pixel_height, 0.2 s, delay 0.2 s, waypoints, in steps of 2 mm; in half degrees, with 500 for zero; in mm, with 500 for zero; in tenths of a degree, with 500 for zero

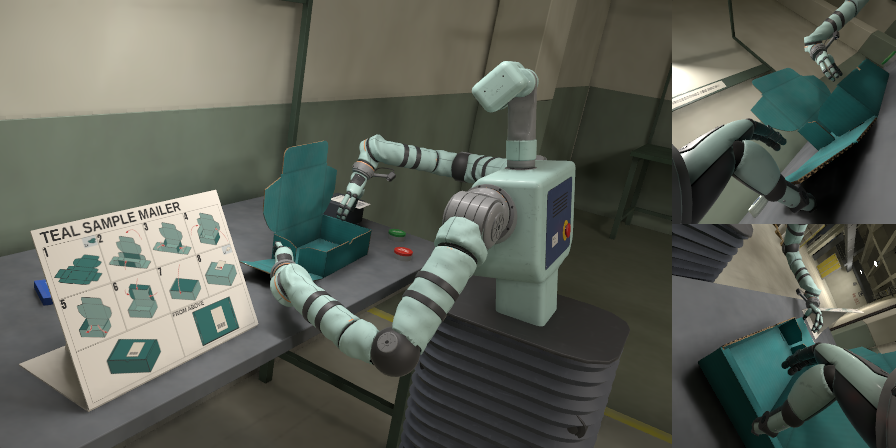R 108 549 1739, -20 98 9, -35 2 -94, 70, tips 13 -2 104, 18 81 106, 3 80 105. L -54 611 1418, -19 68 71, 17 73 -66, 71, tips 13 3 105, 17 -80 105, 4 -81 105. Base. Camera 1441, 4 32 95, 99 -14 0

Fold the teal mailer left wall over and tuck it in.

R346215444493535501501t500500500i501500500m500500500 L279268415500500500498t500500500i500501501m500500500 B500500500
